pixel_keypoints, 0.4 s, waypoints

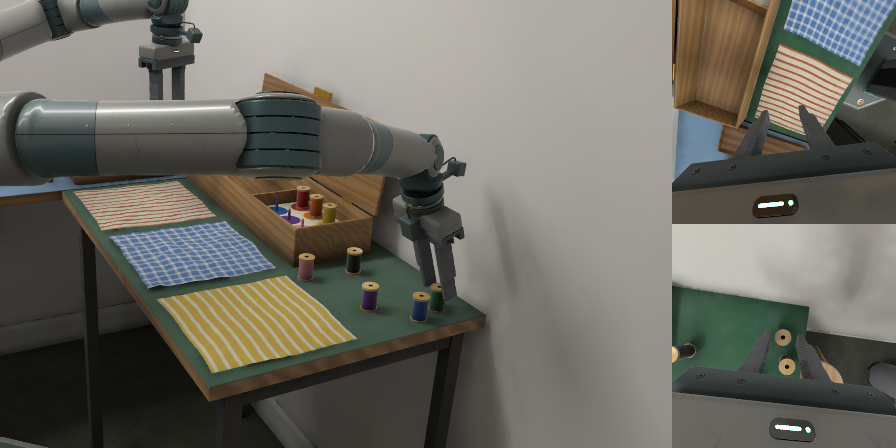R 181 107 1312, 21 83 52, 52 36 -78, 46. L -373 -232 1654, -8 92 37, -47 29 -83, 54. Base. Camera 1382, 8 -93 -37

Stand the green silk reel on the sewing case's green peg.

R592514505591586505614609505 L332261501321347500343338501 B500500500
